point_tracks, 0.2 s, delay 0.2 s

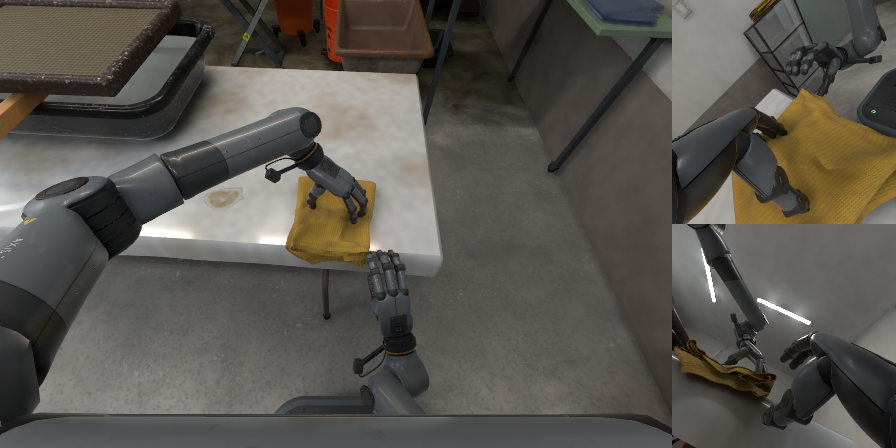R 80 98 649, -22 -73 64, 1 -66 -75, 72, tips 17 3 124, 28 91 125, 6 91 125, -17 91 121. L -2 -33 725, 0 58 81, -95 -25 18, 93, tips 18 8 122, 28 -97 126, 6 -107 124, -18 -107 121. Base. Head 0 55. Camera 1325, 0 -57 -82
0: (391.9, 322.3, 0.572)
1: (370.6, 280.3, 0.683)
2: (374.9, 256.4, 0.614)
3: (0.017, 0.003, 0.124)
4: (0.028, 0.091, 0.125)
5: (0.006, 0.091, 0.125)
6: (-0.017, 0.091, 0.121)
10: (333.6, 172.8, 0.628)
11: (311.7, 203.6, 0.736)
12: (357.1, 215.0, 0.715)
13: (0.018, 0.008, 0.122)
14: (0.028, -0.097, 0.126)
15: (0.006, -0.107, 0.124)
16: (-0.018, -0.107, 0.121)
base: (0.000, 0.000, 0.000)
head: (0.001, 0.960)

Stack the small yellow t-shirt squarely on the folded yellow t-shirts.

0: (379.5, 317.5, 0.596)
1: (361.3, 273.4, 0.702)
2: (364.4, 253.4, 0.627)
4: (0.027, 0.091, 0.125)
6: (-0.016, 0.091, 0.121)
10: (333.6, 173.1, 0.629)
11: (311.9, 203.8, 0.737)
12: (356.8, 215.1, 0.716)
13: (0.017, 0.007, 0.122)
14: (0.028, -0.096, 0.126)
15: (0.006, -0.107, 0.125)
16: (-0.018, -0.106, 0.121)
head: (0.003, 0.960)
